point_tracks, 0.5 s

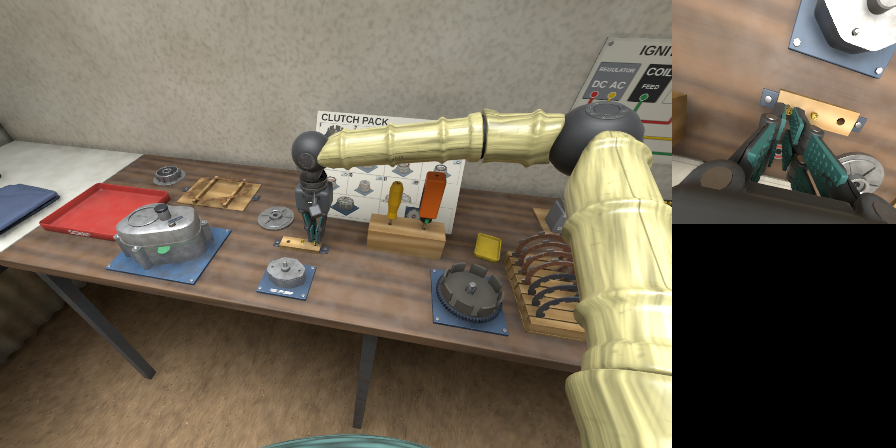R -52 21 776, 0 75 66, -98 -14 15, 8. Base. Camera 570, 0 -76 -65
0: (313.4, 193.8, 0.697)
1: (320.6, 231.7, 0.774)
2: (310.3, 230.2, 0.778)
base: (0.000, 0.000, 0.000)

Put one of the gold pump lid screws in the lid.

0: (304.8, 197.2, 0.635)
1: (312.1, 237.8, 0.713)
2: (304.0, 236.6, 0.716)
